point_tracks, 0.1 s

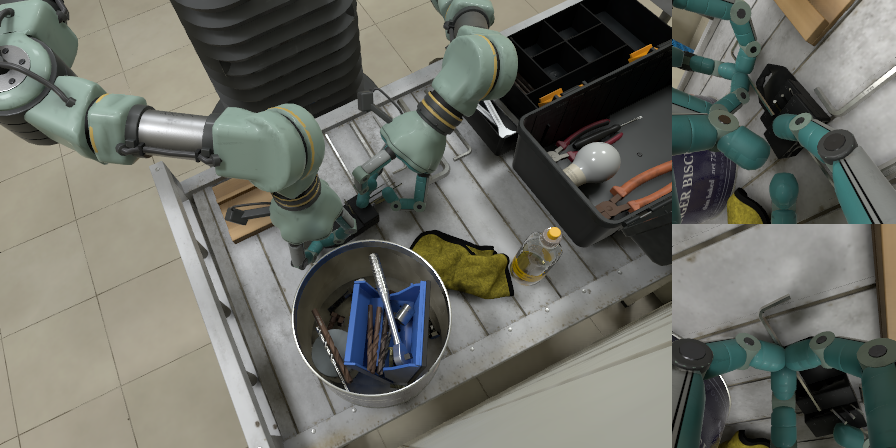R -24 30 687, 15 46 87, 41 -83 37, 0, tips 0 -7 132, 7 4 132, -7 4 132. L 43 -36 689, -58 68 44, -22 -65 73, 10, tips 0 -1 146, 16 -10 109, -16 -9 108. Base. Camera 643, -12 -43 -90
0: (301.9, 202.5, 0.583)
1: (316.3, 248.6, 0.684)
2: (321.9, 237.2, 0.691)
3: (0.000, -0.007, 0.132)
4: (0.007, 0.004, 0.132)
5: (-0.007, 0.004, 0.132)
10: (416.8, 137.6, 0.636)
11: (361.1, 192.9, 0.700)
12: (366.4, 205.1, 0.678)
13: (0.000, -0.001, 0.146)
14: (0.016, -0.010, 0.109)
15: (-0.016, -0.009, 0.108)
base: (0.000, 0.000, 0.000)

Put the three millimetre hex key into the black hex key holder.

0: (304.1, 201.9, 0.584)
1: (318.1, 248.0, 0.685)
2: (323.8, 236.6, 0.692)
3: (0.000, -0.004, 0.130)
4: (0.003, 0.002, 0.129)
5: (-0.003, 0.001, 0.129)
10: (415.3, 142.0, 0.646)
11: (360.0, 193.3, 0.716)
12: (367.3, 210.8, 0.686)
13: (0.000, 0.019, 0.154)
14: (0.016, -0.010, 0.108)
15: (-0.016, -0.010, 0.108)
